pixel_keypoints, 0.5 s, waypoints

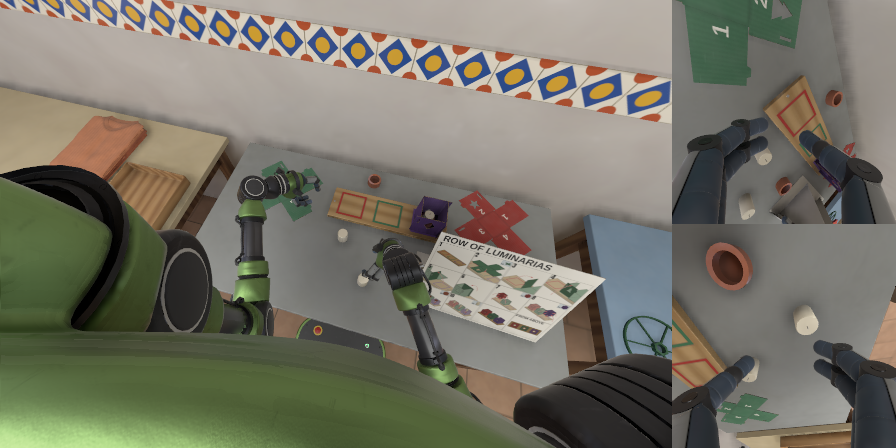R 116 121 808, -28 32 91, -37 84 -41, 64, tips 0 -41 146, 12 40 146, -12 40 147. L -84 -105 877, 44 14 89, 70 -68 -24, 33, tips 0 25 145, 12 -25 146, -12 -25 147. Base. Camera 908, 0 -45 -90

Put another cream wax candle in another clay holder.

R545563527531554521525590520t500500500i500499500m500500500 L455440500479448502471460499t500500500i500500500m500500500 B500500500
